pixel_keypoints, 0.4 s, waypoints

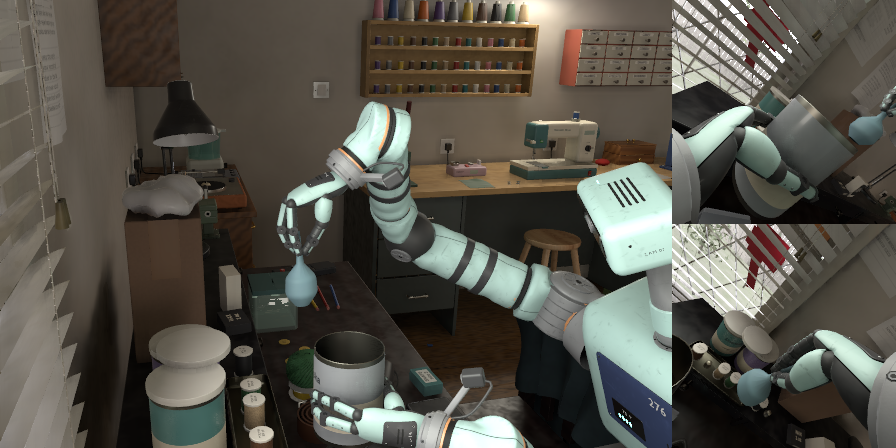R -50 34 860, -15 96 22, -96 -8 -28, 0, tips 13 33 104, 18 42 105, 4 45 105. L 18 218 790, -45 -27 85, 89 -11 44, 81, tips 13 12 103, 17 -88 104, 4 -86 106. Camera 539, 2 -96 -29

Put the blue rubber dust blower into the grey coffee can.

R511414407505551408490549405t501508497i500495498m500495497 L562824499543734497481758502t499472503i499525504m500519500
